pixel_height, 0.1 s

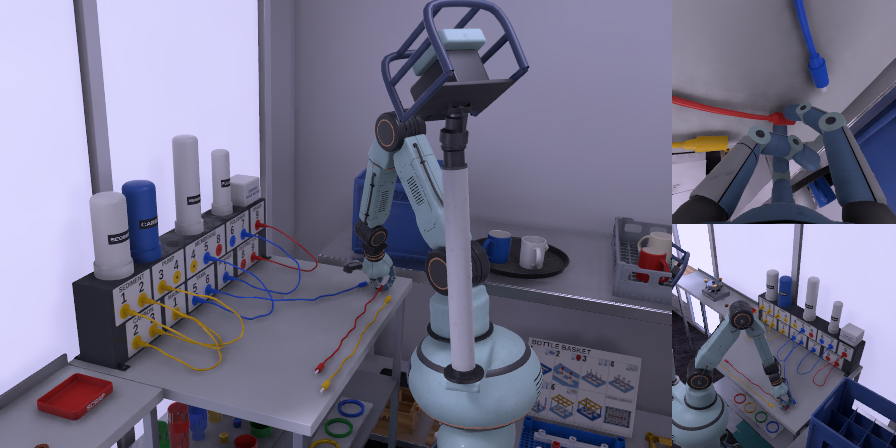R 161 874 1933, 18 88 43, 33 -47 82, 19, tips 0 28 102, 12 1 145, -12 1 145. Base. Camera 889, 1 33 94, 100 -2 0

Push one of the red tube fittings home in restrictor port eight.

R378281032500498500485t500500500i480496490m520497490 B500500500
